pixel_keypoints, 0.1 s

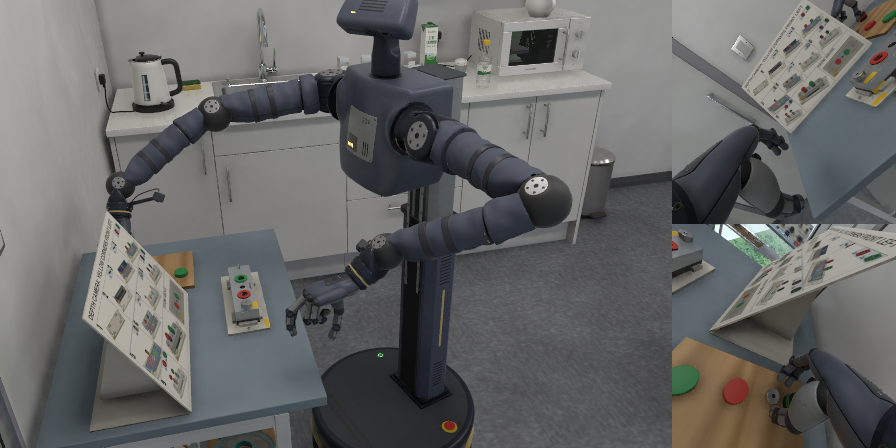R -541 121 1579, 2 88 48, 0 48 -88, 34, tips 15 23 125, 24 71 125, 6 71 125, -10 40 66, -21 39 60. L -47 216 1234, -23 95 23, 95 17 24, 66, tips 15 -6 125, 24 -87 125, 7 -87 125, -10 -40 66, -21 -39 59. Base. Camera 897, -2 -88 -48

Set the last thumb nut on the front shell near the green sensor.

R284508500296558502289577498t500500500m500500500r500500500l501500499 L489575500498661501455652499t500500500i500501500m500500500r500500500l500500500 B500500500
